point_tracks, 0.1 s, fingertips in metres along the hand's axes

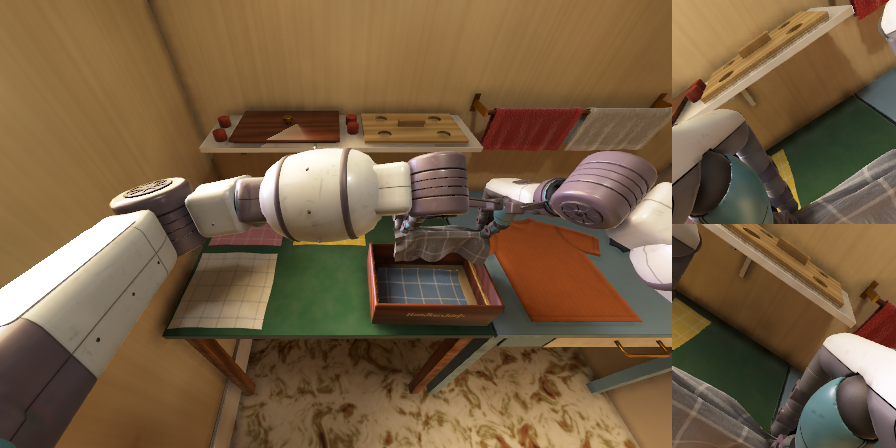R 348 3 605, 0 63 78, 0 -78 63, 0, tips 19 42 154, 26 61 154, 6 60 155. L 163 -4 609, 0 62 78, 0 78 -62, 0, tips 20 -44 152, 27 -59 154, 7 -53 150. Base. Head 0 46. Camera 683, 0 -70 -72
0: (510.0, 186.5, 0.512)
1: (484.7, 227.6, 0.599)
2: (481.7, 220.9, 0.612)
3 thumb: (0.019, 0.042, 0.154)
4 index: (0.026, 0.061, 0.154)
5 middle: (0.006, 0.060, 0.155)
10: (416.6, 183.4, 0.515)
11: (404.8, 224.5, 0.603)
12: (403.4, 217.9, 0.615)
13 thumb: (0.020, -0.044, 0.152)
14 index: (0.027, -0.059, 0.154)
15 middle: (0.007, -0.053, 0.150)
base: (0.000, 0.000, 0.000)
head: (-0.002, 0.798)

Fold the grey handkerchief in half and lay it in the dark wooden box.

0: (516.5, 198.1, 0.492)
1: (489.4, 239.0, 0.579)
2: (486.1, 231.9, 0.592)
3 thumb: (0.025, 0.072, 0.143)
4 index: (0.029, 0.043, 0.146)
5 middle: (0.007, 0.051, 0.149)
10: (418.9, 194.5, 0.496)
11: (406.2, 235.5, 0.584)
12: (404.7, 228.5, 0.596)
13 thumb: (0.024, -0.062, 0.145)
14 index: (0.028, -0.044, 0.147)
15 middle: (0.006, -0.052, 0.150)
